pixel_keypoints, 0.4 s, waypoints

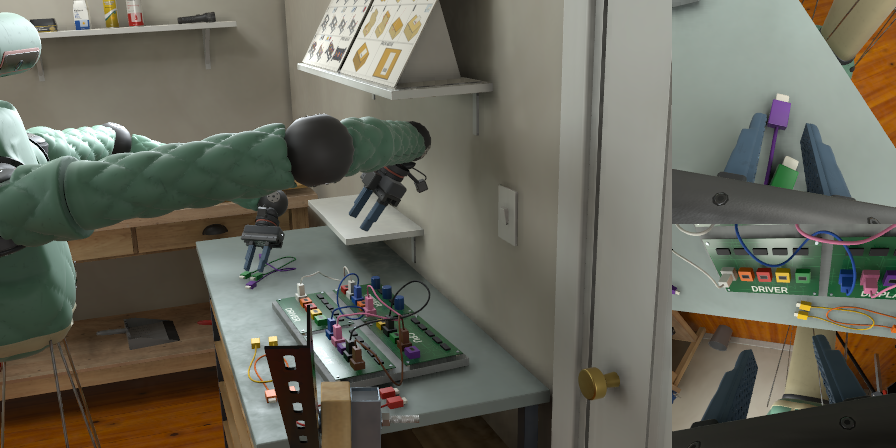R 55 -12 1729, -52 81 27, 40 51 -76, 50. L -229 119 2138, -22 87 -44, -93 -5 36, 32. Base. Camera 745, -5 -96 -28

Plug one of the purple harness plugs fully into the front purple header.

R552425499 L428527491408583492424585491
